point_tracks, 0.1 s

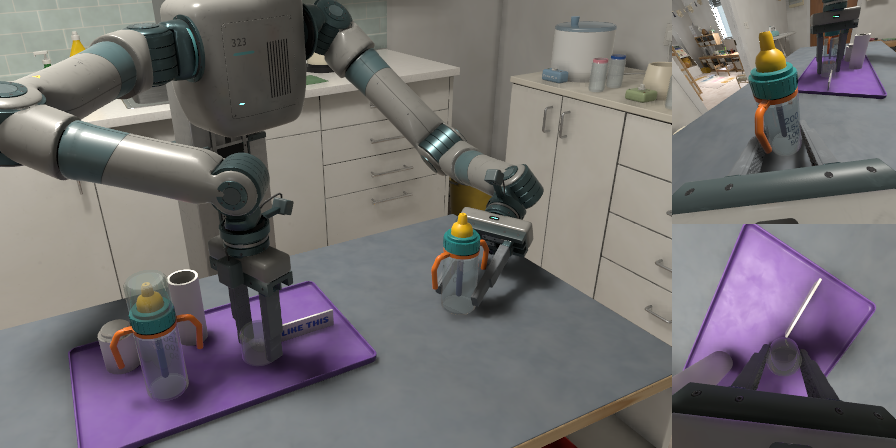R -116 180 878, 5 90 43, 74 26 -62, 55. L 207 112 972, -54 70 -46, -79 -23 57, 56. Base. Camera 563, -4 -90 -43
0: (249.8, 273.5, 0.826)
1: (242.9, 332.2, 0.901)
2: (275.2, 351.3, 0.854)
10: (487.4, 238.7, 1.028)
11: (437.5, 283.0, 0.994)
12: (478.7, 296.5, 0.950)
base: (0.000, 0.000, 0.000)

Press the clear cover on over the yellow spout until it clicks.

0: (249.5, 268.2, 0.822)
1: (244.6, 328.8, 0.894)
2: (272.7, 345.3, 0.854)
10: (487.4, 238.7, 1.028)
11: (440.0, 283.9, 0.991)
12: (476.1, 295.6, 0.953)
